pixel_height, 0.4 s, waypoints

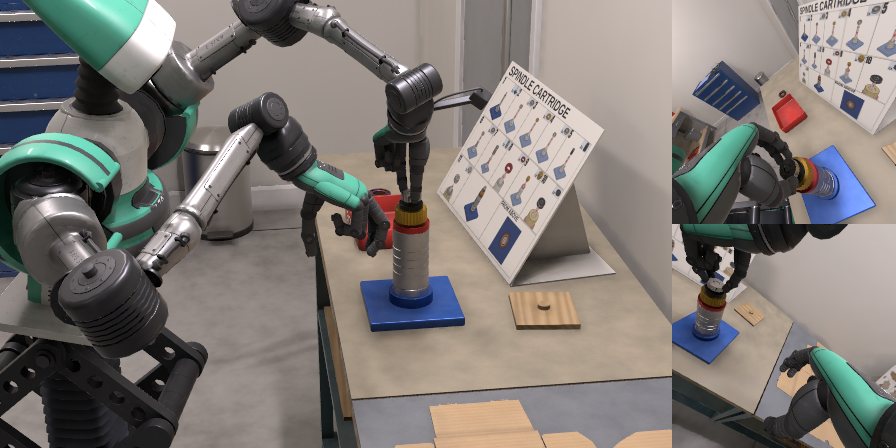R -8 656 1390, 0 100 0, 100 0 8, 67, tips 15 6 125, 24 87 126, 6 87 126, -10 40 66, -21 39 60. L 102 667 1614, 1 100 -1, 13 -1 -99, 24, tips 16 -27 124, 24 -66 125, 5 -65 125, -10 -41 61, -21 -40 56. Camera 875, -1 41 91, 100 2 0

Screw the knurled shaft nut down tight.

R341245219500500500501t500500500i500500500m500499500r500500500l500500500 L411189206501606500485t501482495i499508498m501508497r500500496l500500497
